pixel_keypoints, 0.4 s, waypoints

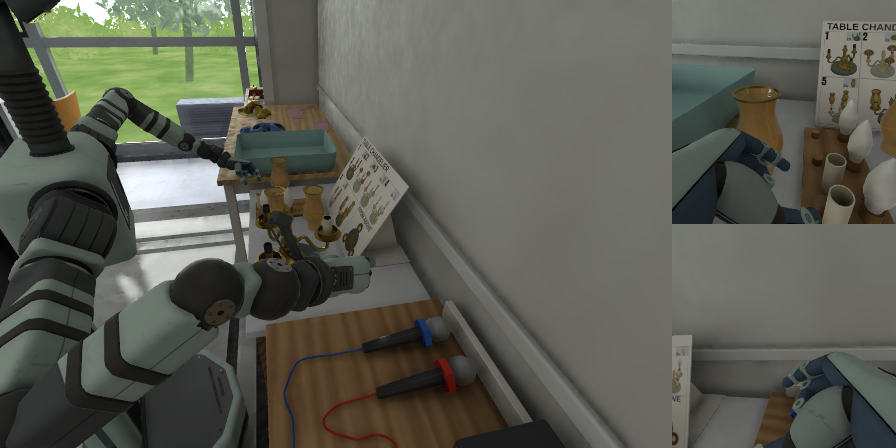R 20 67 552, 0 2 100, 100 0 0, 47, tips 12 -1 104, 12 79 105, 5 37 62, -9 34 55. L -321 -167 1236, 50 86 -12, -75 36 -55, 28, tips 13 -12 104, 13 -67 106, 6 -37 62, -8 -34 55. Base. Camera 648, 1 -83 -55

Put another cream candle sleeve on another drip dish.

R514570499492557499528557499t500499500i500500500m500500500 L407413488415456486428449491t500500500i500500500m500500500r500500500 B500500500
